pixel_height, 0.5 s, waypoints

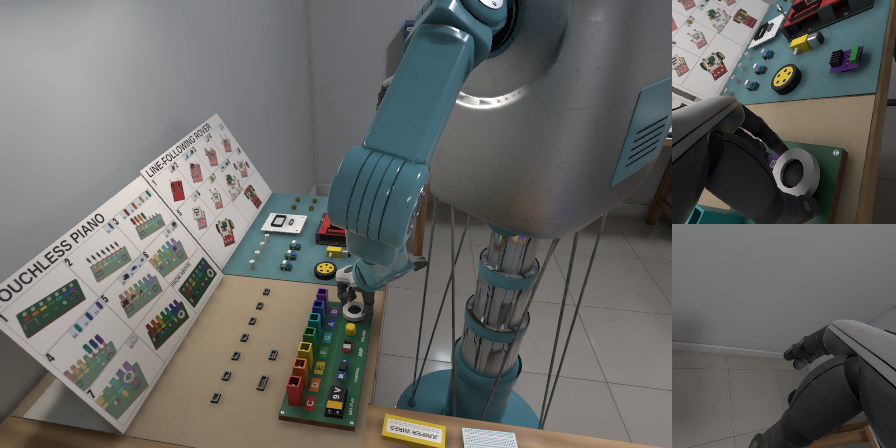R 166 413 1303, 0 100 0, -62 0 78, 96, tips 15 -12 123, 21 106 124, 4 106 125. L 26 634 681, 0 100 0, 63 0 -78, 34, tips 16 -13 125, 15 -78 125, 6 -45 63. Base. Camera 668, -1 53 85, 100 2 0

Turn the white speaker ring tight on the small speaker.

R392111255 L353308035500373500502t500501500i500497500m500502509 B500500500
